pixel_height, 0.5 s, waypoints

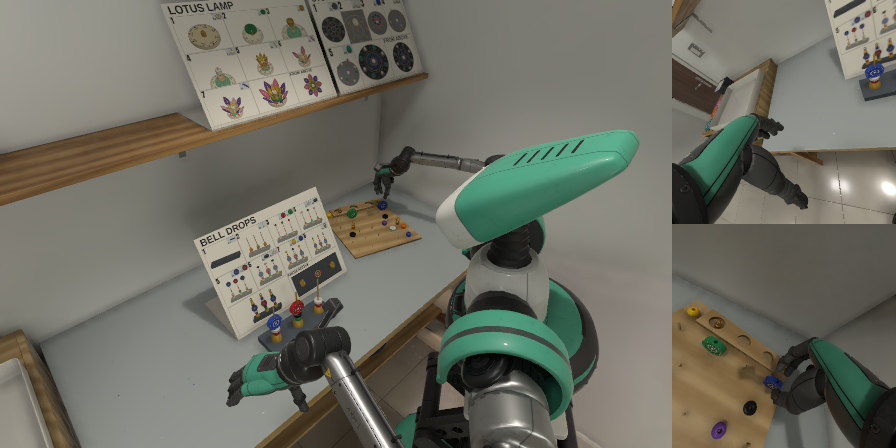R 184 785 1365, -1 100 0, -44 0 90, 26, tips 15 26 124, 23 67 126, 6 67 125, -10 41 66, -21 39 59. L -111 652 411, 0 100 -1, 95 -1 -31, 96, tips 15 12 123, 21 -106 124, 4 -106 125, -13 -107 122, -28 -104 102. Base. Camera 883, 0 56 83, 100 0 0

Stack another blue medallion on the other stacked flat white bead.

R382194077501501501499t500500500i500500500m500499500r500500500l500500499 L272396231
